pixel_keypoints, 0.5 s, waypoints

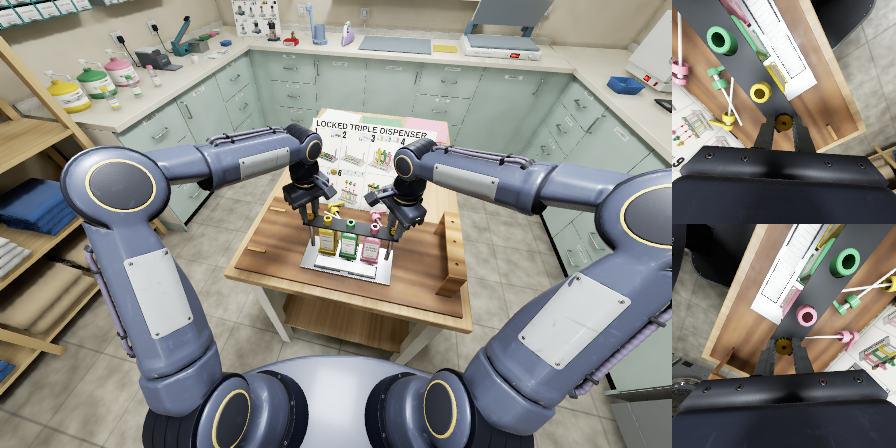R 156 17 644, -1 64 77, -42 -70 58, 23. L -73 -25 678, 0 64 77, -79 47 -39, 25. Base. Camera 673, 0 -64 -77

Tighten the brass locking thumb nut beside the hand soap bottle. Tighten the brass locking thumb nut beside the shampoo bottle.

R566459499555512511559504489 L469436502471484518477487484 B500500500
